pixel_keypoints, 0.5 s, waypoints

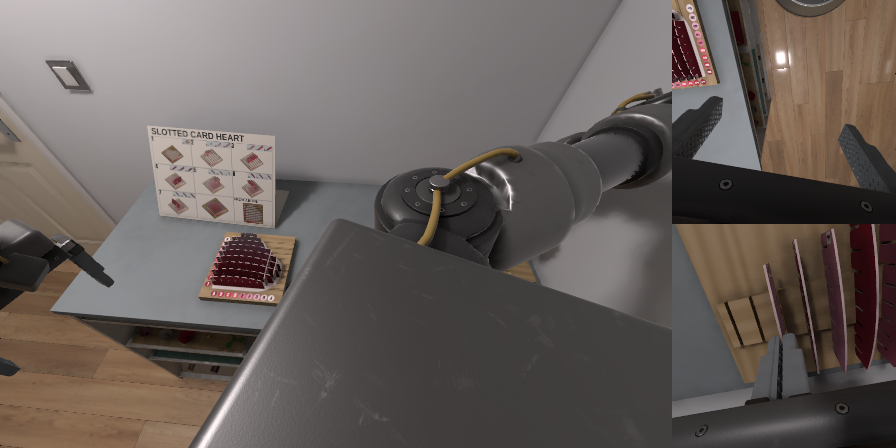R 496 44 811, 0 66 75, 8 -75 66, 1. L -344 116 346, 0 66 75, -41 69 -60, 110. Base. Head -66 49. Camera 731, 0 -66 -75

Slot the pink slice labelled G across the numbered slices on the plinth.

R678452414657505427656499421 L133560498 B500500500
